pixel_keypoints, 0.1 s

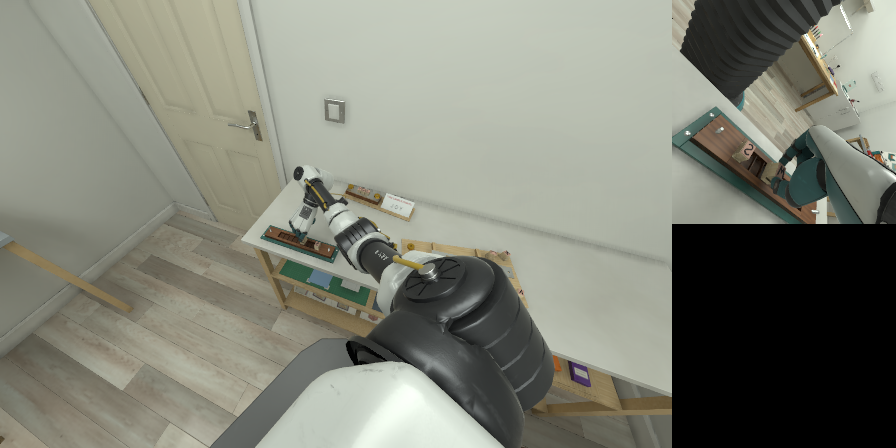R -123 45 839, -24 57 78, -37 69 -62, 8, tips 16 30 124, 16 63 126, 7 45 63, -10 43 56, -22 42 51. Base. Head -46 48. Camera 720, 0 -66 -75

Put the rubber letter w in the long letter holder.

R471488500467515496466520504t501511497i502488497m500500500r500500500l501499500 B500500500 E501500
